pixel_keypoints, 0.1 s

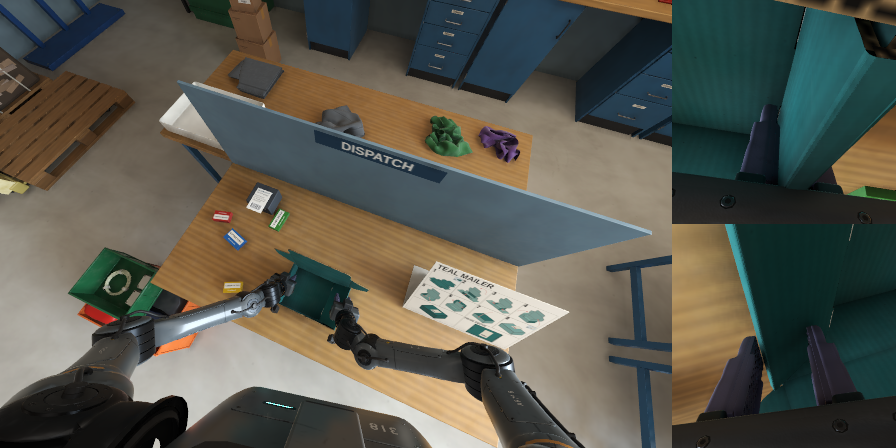R 25 299 885, -4 -17 98, -94 -33 -10, 39. L -194 232 972, 17 -5 98, -92 -37 14, 14. Base. Head 10 69. Camera 1815, 0 -36 -93

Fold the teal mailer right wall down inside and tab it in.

R504637518510616513499610521 L443594506453578504457581506 B500500500
